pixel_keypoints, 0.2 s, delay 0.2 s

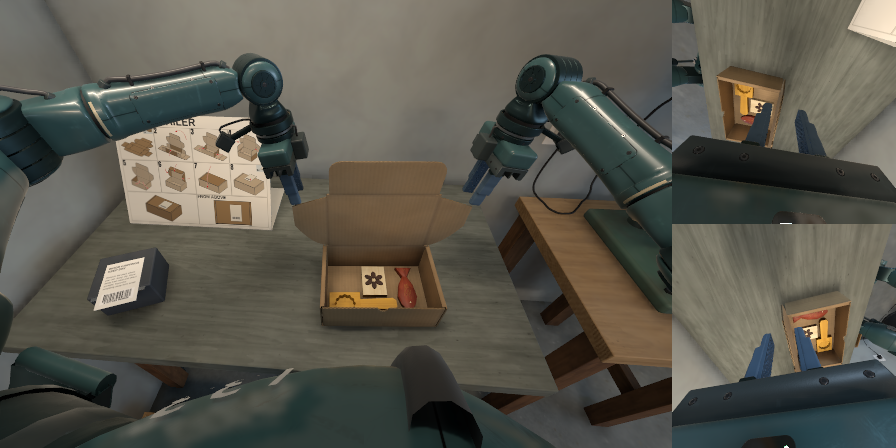R 269 -62 547, -17 70 70, 0 71 -71, 29. L -79 -64 551, 17 70 69, 1 -70 71, 32. Base. Head 15 46. Camera 590, 0 -70 -72

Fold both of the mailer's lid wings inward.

R670372507 L441371506461442502459465510 B500500500
